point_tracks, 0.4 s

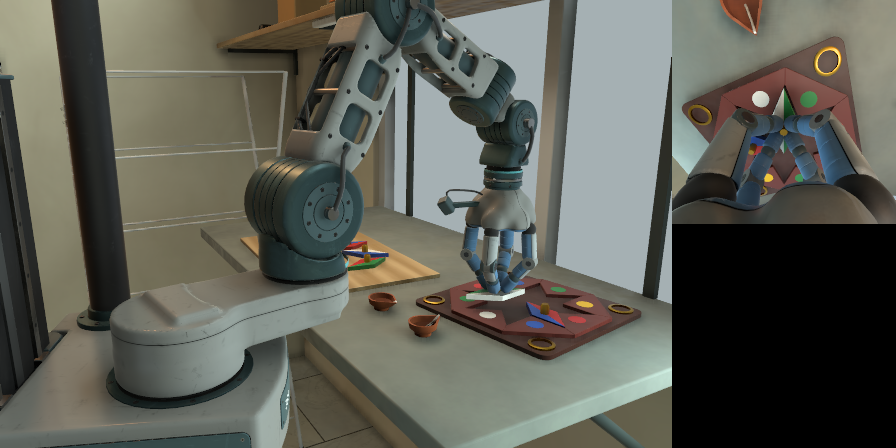R 268 95 912, 1 97 23, 53 -20 82, 10, tips 0 -15 157, 14 0 157, 0 14 157, -15 0 157. Base. Camera 368, -2 -97 -23
0: (499.9, 209.7, 0.884)
1: (493.0, 282.7, 0.900)
2: (498.1, 277.6, 0.925)
3: (0.000, -0.015, 0.157)
4: (0.014, 0.000, 0.157)
5: (0.000, 0.014, 0.157)
6: (-0.015, 0.000, 0.157)
base: (0.000, 0.000, 0.000)

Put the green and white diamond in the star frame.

0: (499.3, 215.2, 0.887)
1: (493.4, 287.1, 0.906)
2: (496.9, 283.5, 0.923)
3: (0.000, -0.011, 0.155)
4: (0.007, 0.000, 0.153)
5: (0.000, 0.007, 0.153)
6: (-0.008, 0.000, 0.153)
base: (0.000, 0.000, 0.001)
